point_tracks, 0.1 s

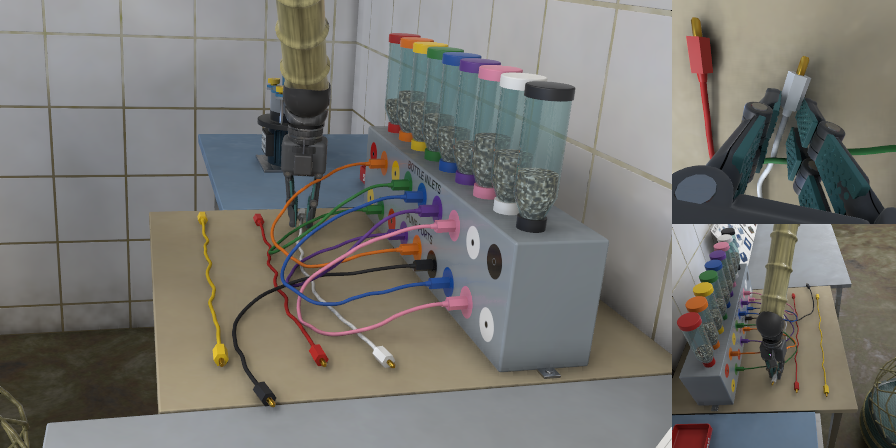R -64 -18 1508, -6 93 37, 100 6 1, 17. Base. Camera 503, 5 -95 -32
0: (303.6, 152.0, 1.464)
1: (291.0, 212.6, 1.508)
2: (310.9, 213.8, 1.508)
base: (0.000, 0.000, 0.000)

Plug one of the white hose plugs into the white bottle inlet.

0: (290.6, 136.2, 1.437)
1: (281.1, 198.5, 1.483)
2: (296.0, 199.6, 1.481)
